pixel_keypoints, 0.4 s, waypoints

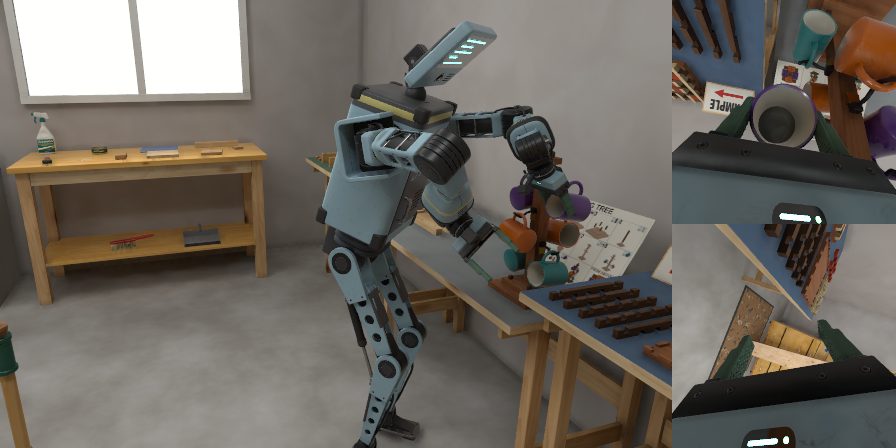R 420 99 1290, 57 65 -50, 61 -75 -27, 90. L 631 -49 1433, 53 74 41, -30 -29 91, 78. Base. Camera 706, 0 -96 -29

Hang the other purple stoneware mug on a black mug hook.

R630509500648578500678533501 L704424500710465498732478504 B500500500
